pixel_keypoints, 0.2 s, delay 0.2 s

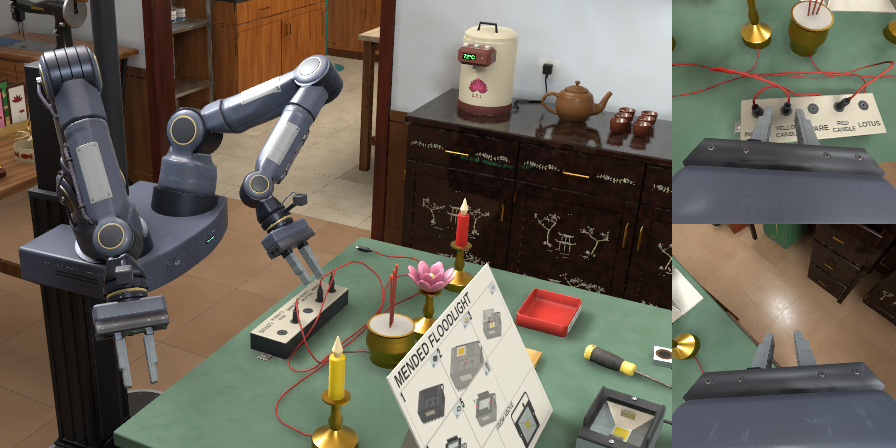R -303 238 1353, 22 94 -27, -94 13 -33, 28. L -52 111 1882, 55 83 -11, -60 29 -74, 31. Base. Camera 1722, 2 -92 -40

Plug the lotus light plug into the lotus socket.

R293616500 L463460500475542512490531512 B500500500
